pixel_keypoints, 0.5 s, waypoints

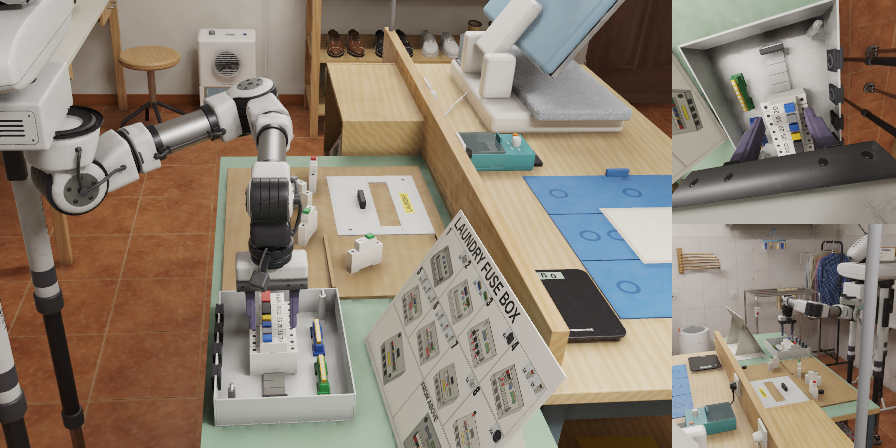R -103 157 1256, -2 87 50, -100 3 -10, 55. Base. Camera 881, 4 -87 -50

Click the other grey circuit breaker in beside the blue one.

R442456571465547565420545570 B500500500
